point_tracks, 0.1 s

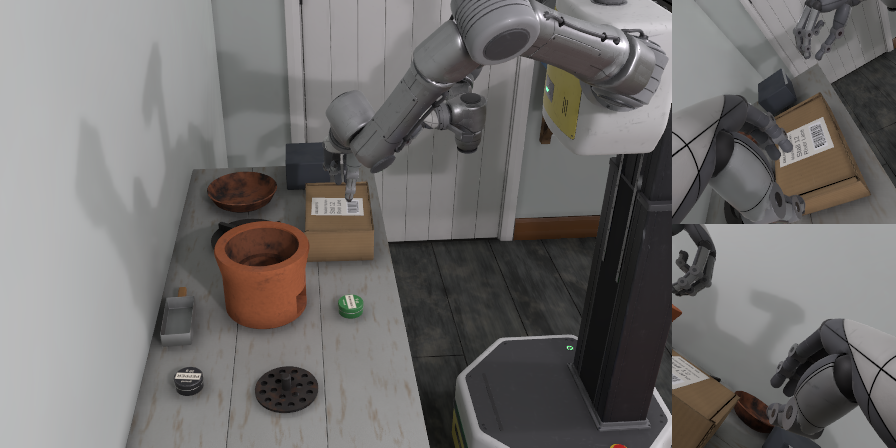R 102 -188 1765, -73 65 21, -64 -57 -51, 16, tips 16 34 134, 25 67 136, 7 66 135, -11 43 71. L 22 -77 1517, 1 83 55, 22 54 -81, 49, tips 13 -18 134, 26 -83 135, 7 -84 135, -11 -43 71. Base. Camera 912, -2 -85 -52
0: (417.2, 108.0, 1.740)
1: (383.2, 147.5, 1.774)
2: (373.7, 137.9, 1.756)
3: (0.016, 0.034, 0.134)
4: (0.025, 0.067, 0.136)
5: (0.007, 0.066, 0.135)
6: (-0.011, 0.043, 0.071)
10: (345.9, 131.2, 1.450)
11: (349.8, 193.6, 1.489)
12: (341.8, 176.4, 1.545)
13: (0.013, -0.018, 0.134)
14: (0.026, -0.083, 0.135)
15: (0.007, -0.084, 0.135)
16: (-0.011, -0.043, 0.071)
base: (0.000, 0.000, 0.000)

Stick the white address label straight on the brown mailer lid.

done
